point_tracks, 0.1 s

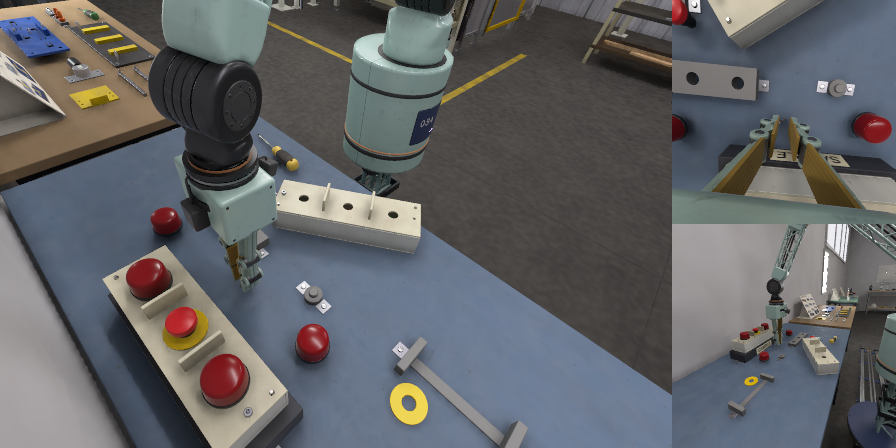R -166 90 603, -9 68 73, 68 57 -45, 20. Base. Camera 569, 8 -67 -74
0: (234.9, 228.5, 0.515)
1: (237.8, 265.4, 0.612)
2: (250.1, 279.5, 0.594)
base: (0.000, 0.000, 0.000)

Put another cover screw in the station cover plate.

0: (232.0, 227.0, 0.514)
1: (231.7, 265.8, 0.608)
2: (251.4, 276.9, 0.596)
